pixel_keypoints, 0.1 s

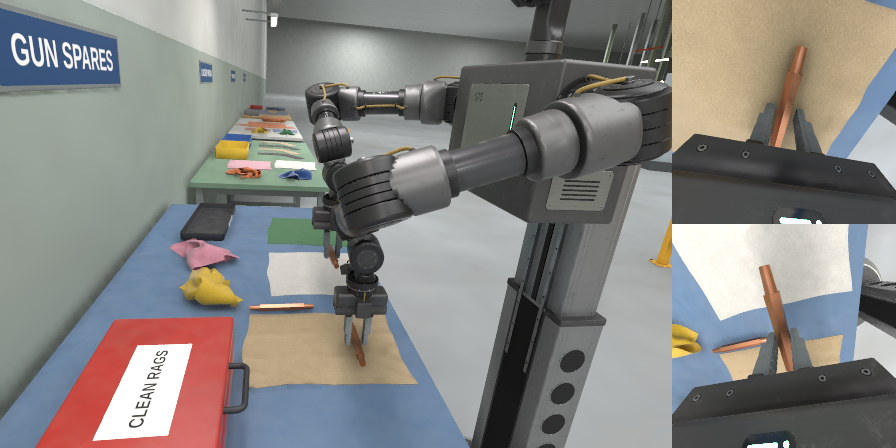R -11 77 1089, -7 95 31, 98 2 18, 18. L 45 256 927, -7 95 31, 99 3 15, 28. Base. Camera 1351, 7 -95 -32

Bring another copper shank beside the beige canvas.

R498477500491542501499542498 L524597500 B500500500
